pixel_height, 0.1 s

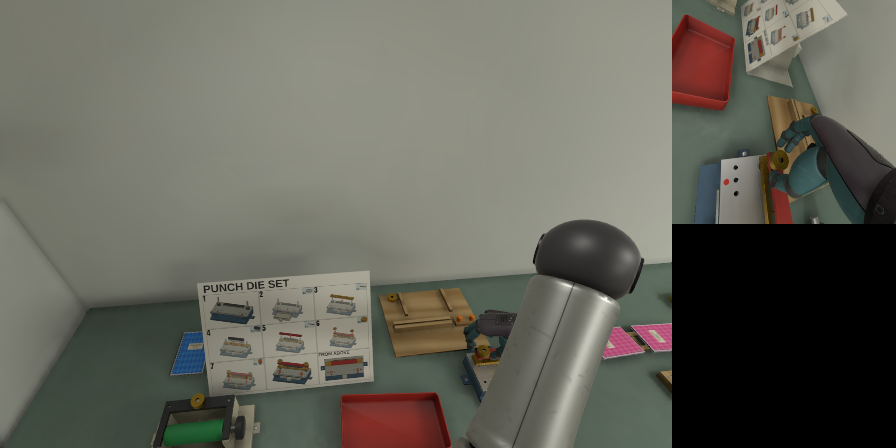R 372 743 446, 1 100 0, -87 0 49, 35, tips 15 22 124, 24 72 125, 6 72 126, -10 40 66, -22 39 60. Base. Camera 846, 0 61 79, 100 0 0

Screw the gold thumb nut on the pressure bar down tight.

R483349103499431501491t500504500i500496500m500494499r500500500l500500500 B500500500
